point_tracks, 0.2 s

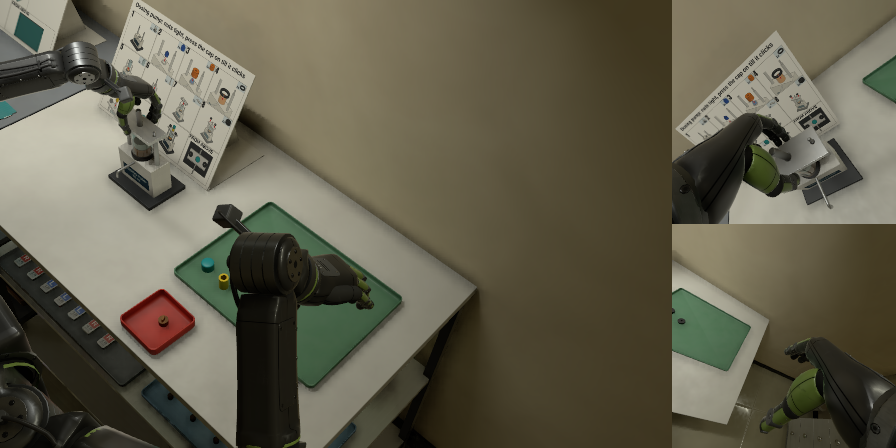R -28 119 961, -11 67 73, 76 -42 50, 96, tips 15 -12 123, 21 106 124, 4 106 125, -13 107 122, -28 104 102. L -428 -220 1537, -11 67 73, -65 51 -57, 50, tips 14 -14 124, 24 -79 125, 6 -79 125, -10 -43 56, -22 -42 51. Base. Camera 2017, 11 -67 -74
0: (323.3, 254.4, 0.873)
1: (280.5, 331.6, 0.932)
2: (346.1, 290.3, 0.990)
3: (0.015, -0.012, 0.123)
4: (0.021, 0.106, 0.124)
5: (0.004, 0.106, 0.125)
6: (-0.013, 0.107, 0.122)
7: (-0.028, 0.104, 0.102)
10: (133.7, 76.7, 1.449)
11: (125.9, 129.0, 1.517)
12: (151.8, 115.2, 1.557)
13: (0.014, -0.014, 0.124)
14: (0.024, -0.079, 0.125)
15: (0.006, -0.079, 0.125)
16: (-0.010, -0.043, 0.056)
17: (-0.022, -0.042, 0.051)
base: (0.000, 0.000, 0.000)

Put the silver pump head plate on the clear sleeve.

0: (323.2, 254.4, 0.873)
1: (280.4, 331.6, 0.932)
2: (346.0, 290.4, 0.990)
10: (133.2, 75.1, 1.446)
11: (123.8, 128.6, 1.512)
12: (153.1, 112.9, 1.557)
13: (0.014, -0.009, 0.124)
14: (0.024, -0.084, 0.125)
15: (0.006, -0.084, 0.125)
16: (-0.010, -0.040, 0.059)
17: (-0.022, -0.042, 0.054)
